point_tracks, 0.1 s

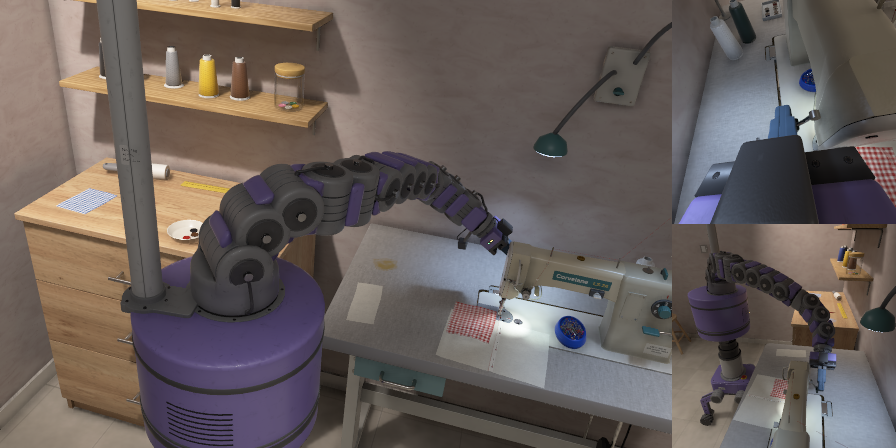R 485 92 1557, 76 64 10, -28 46 -85, 0. Base. Camera 953, 6 -87 -49
0: (487.2, 228.7, 1.545)
1: (521.0, 256.4, 1.566)
2: (520.9, 260.3, 1.549)
base: (0.000, 0.000, 0.000)

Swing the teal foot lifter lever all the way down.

0: (486.8, 232.8, 1.540)
1: (520.6, 260.7, 1.560)
2: (520.4, 264.7, 1.543)
